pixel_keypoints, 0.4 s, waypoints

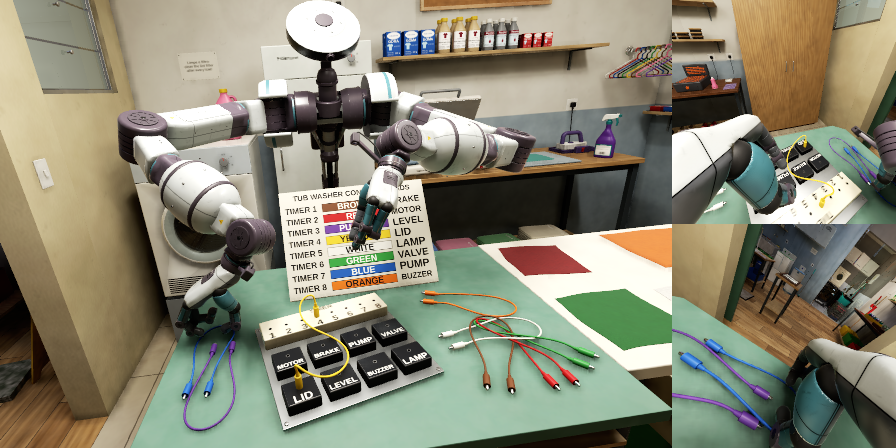R -284 254 847, 6 93 35, -99 10 -8, 21, tips 24 30 133, 25 87 135, 9 54 93. L 46 29 800, -43 87 25, -11 -33 94, 14, tips 22 -34 153, 23 -82 155, 9 -54 93. Base. Camera 536, -7 -93 -35

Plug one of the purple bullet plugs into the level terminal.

R370599505387664504372667505t500505500i501494500m499500499 L545446500518513504521524496t500500500i500500500m499500500 B500500500
